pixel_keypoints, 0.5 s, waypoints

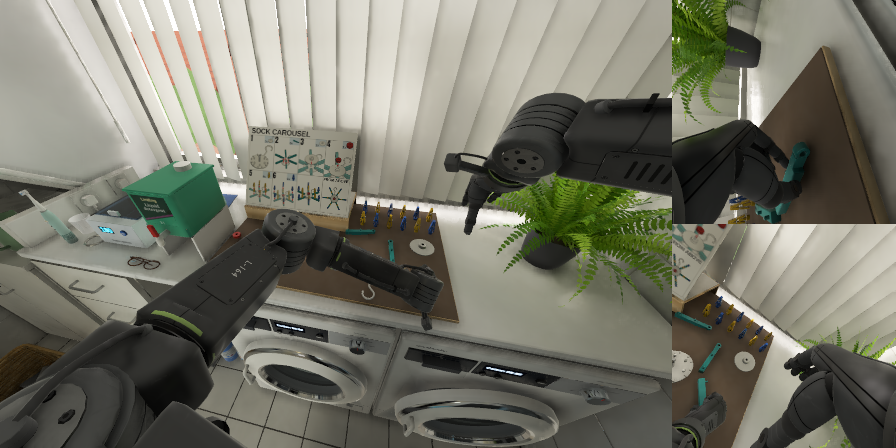R 259 -19 440, 0 79 62, 41 -56 72, 81, tips 13 -10 103, 18 89 104, 3 90 105, -11 90 102, -24 88 86. L 225 178 652, -24 33 91, -90 26 -34, 8, tips 13 -24 104, 13 -54 105, 6 -36 63, -8 -34 55, -18 -32 50. Base. Head 24 38. Camera 574, 0 -78 -62

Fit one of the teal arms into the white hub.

R657395499630507500630465499 L603585504573592505578589501t501485496i502516495m500500496r500500497l501499497
